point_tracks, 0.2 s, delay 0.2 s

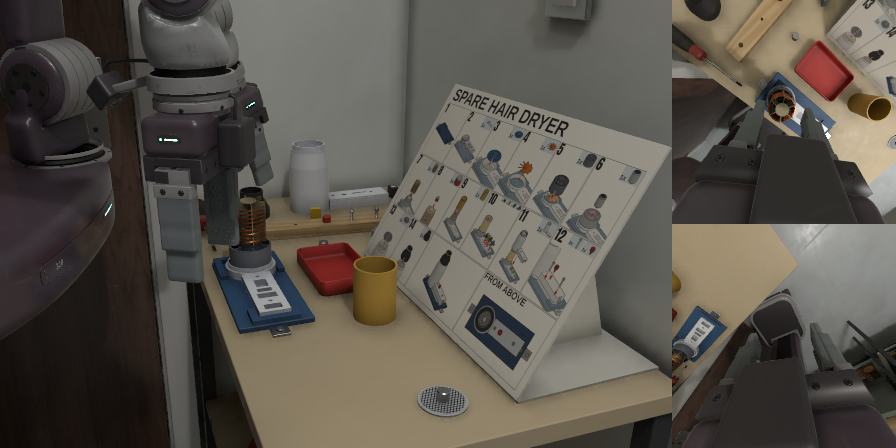R -114 21 587, 1 94 35, -22 34 -91, 71. L -125 -77 954, 19 82 54, 75 24 -62, 53. Base. Camera 429, 0 -94 -35
0: (193.2, 109.9, 0.545)
1: (224.0, 228.5, 0.629)
2: (181.9, 268.3, 0.545)
10: (222.5, 90.6, 0.889)
11: (264.3, 173.8, 0.931)
12: (229.9, 164.2, 0.977)
base: (0.000, 0.000, 0.000)

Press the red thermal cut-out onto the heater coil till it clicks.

0: (194.1, 110.1, 0.545)
1: (224.8, 228.7, 0.629)
2: (182.8, 268.4, 0.546)
10: (276.0, 100.6, 0.962)
11: (297.4, 181.9, 0.997)
12: (277.3, 174.4, 1.033)
